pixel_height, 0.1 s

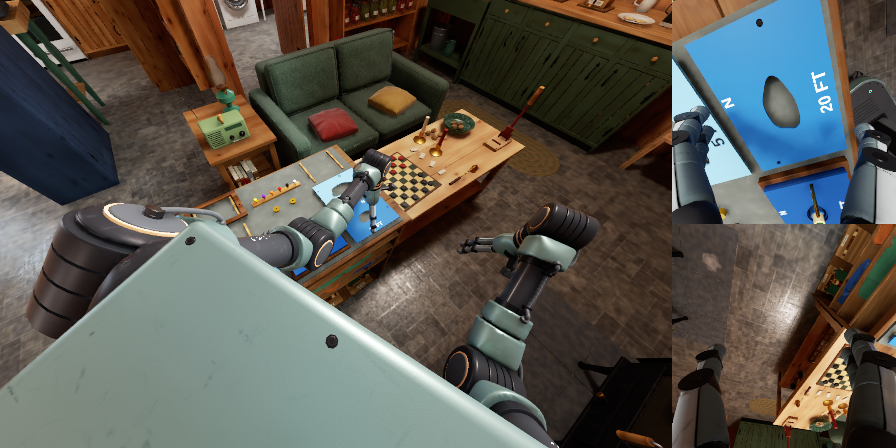R 426 581 241, 8 99 13, -85 0 53, 126, tips 0 -75 146, 12 74 147, -12 74 147. L 115 694 487, 0 100 0, 19 0 -98, 126, tips 0 86 139, 12 -85 140, -12 -85 140. Base. Head 32 58. Camera 757, 0 85 53, 100 0 0

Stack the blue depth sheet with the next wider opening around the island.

R489259176500500500500t500500500i500500500m500500500 L366210057501467500500i500500499m500500500 B500500500
